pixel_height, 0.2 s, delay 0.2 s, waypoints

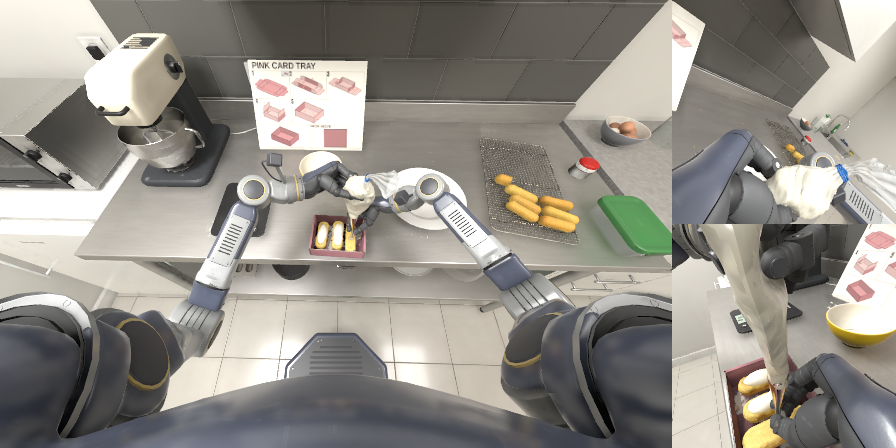R 51 573 339, -46 76 -45, -71 0 71, 1, tips 15 38 124, 23 55 125, 7 53 125, -10 41 59, -22 41 53. L 59 404 346, 91 19 -36, -37 4 -93, 3, tips 13 -27 125, 23 -45 124, 6 -46 125, -11 -43 56, -22 -42 51. Base. Head 0 58. Camera 640, 0 85 53, 100 0 0

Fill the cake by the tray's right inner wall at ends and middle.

R353228067500500500499t500501500i500499500m500499500r500499504l501499503 L361188237500500499497t502485496i499503499m499506497r501501500l500500501 B500500500 E500499
